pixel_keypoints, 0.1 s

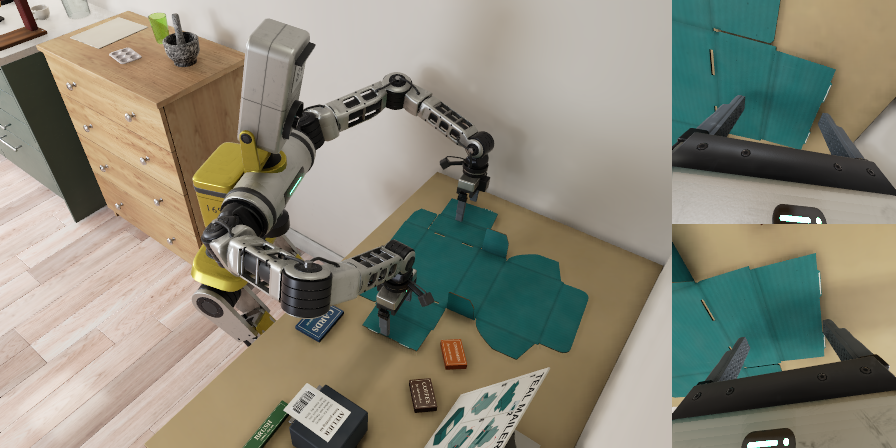R 146 215 1302, 7 69 72, -53 63 -56, 103. L 385 -51 1580, -1 78 63, 53 -53 66, 103. Base. Camera 1082, -3 -74 -68

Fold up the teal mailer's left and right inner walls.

R566600495577616497552675493 L643429503643462504627497501
